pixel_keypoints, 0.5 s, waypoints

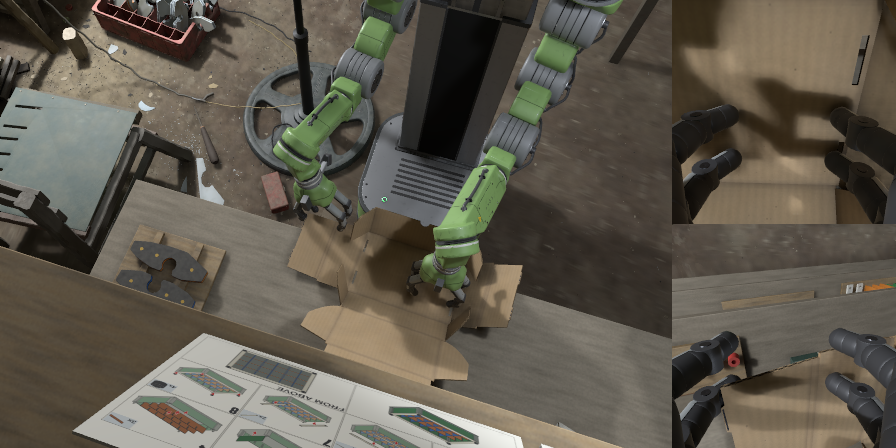R -21 -16 1509, 24 54 81, 90 18 -39, 64, tips 18 -40 147, 18 40 147, -18 40 147, -18 -41 147. L 221 148 1429, -3 47 88, 94 30 -13, 64, tips 18 40 147, 18 -40 146, -18 -40 146, -18 40 146. Base. Camera 1400, -2 -38 -92

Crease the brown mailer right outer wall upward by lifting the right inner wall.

R483426452481476453516484446t500500500i500500500m500500500r500502500 L605566509618609508574587510t499504501i500485501m500500501r500500500 B500500500
